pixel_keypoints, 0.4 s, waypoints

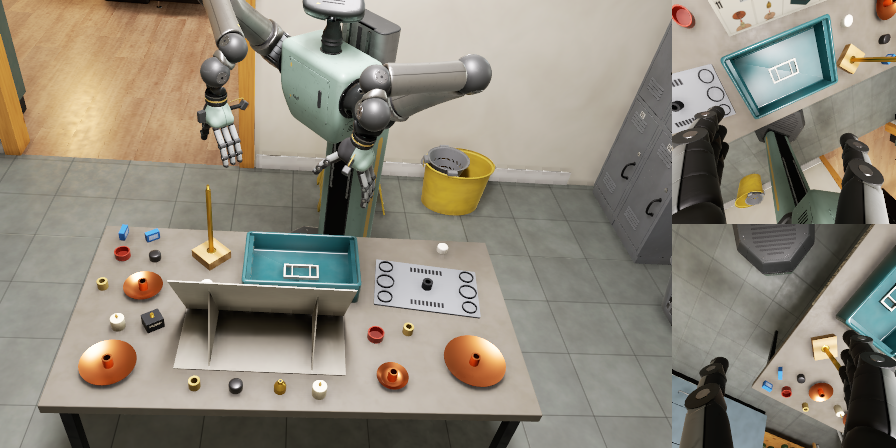R -337 -220 1717, -9 75 65, 65 54 -53, 126, tips 0 -75 145, 23 74 147, 0 74 147, -23 74 147. L 17 -104 1544, -30 63 71, -86 -50 8, 126, tips 0 76 145, 23 -74 147, 0 -74 147, -23 -74 147. Base. Camera 1245, 9 -76 -65

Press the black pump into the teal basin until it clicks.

R381329500369367500396403500 L523402512475424496524455533
